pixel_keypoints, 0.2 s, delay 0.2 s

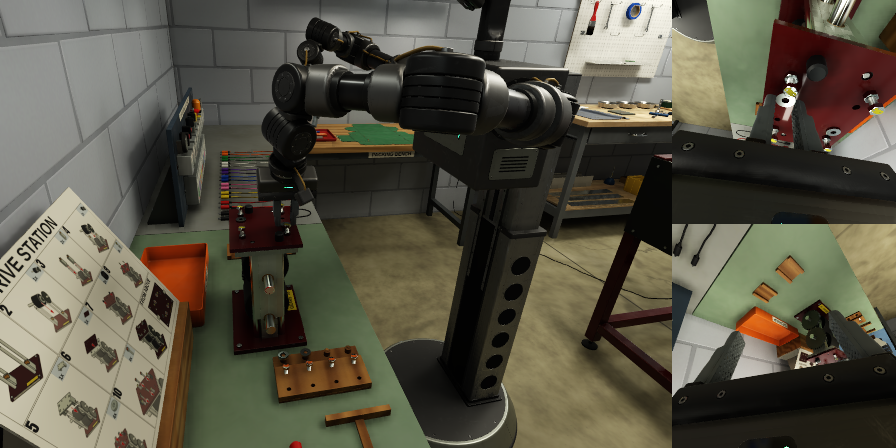R -119 -321 1285, -18 98 -3, 95 17 -26, 100. L -105 -11 854, -12 70 71, -97 7 -23, 21. Camera 1394, 4 -90 -43

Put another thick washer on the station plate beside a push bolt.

R468290500 L452430505437498503460496506
